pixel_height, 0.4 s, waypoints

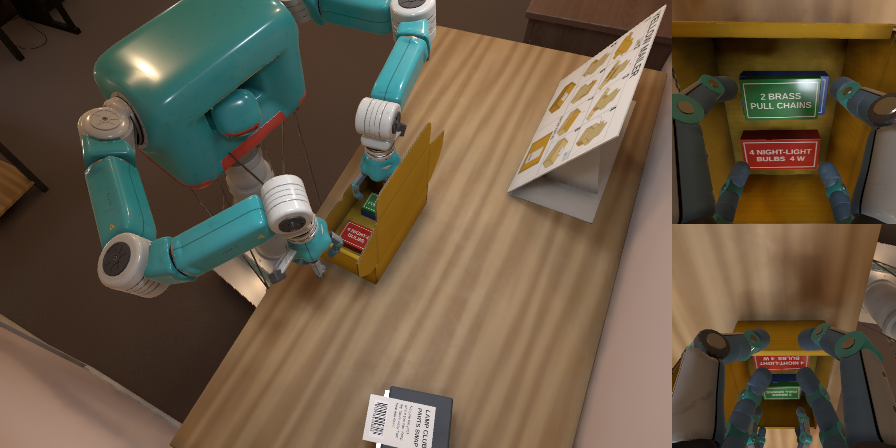R -124 774 433, 8 99 13, -23 -11 97, 34, tips 0 -24 123, 23 0 123, 0 23 123, -24 0 123. L 7 834 626, 1 100 -1, 97 0 23, 91, tips 0 52 123, 52 0 123, 0 -52 123, -52 0 123. Base. Camera 939, -10 83 54, 99 12 0

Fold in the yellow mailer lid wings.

R315246198500500500500t500500500i500500500m500500500r500500500 L381179139500500500501t500500500i500500500m500500500r499500500 B500500500
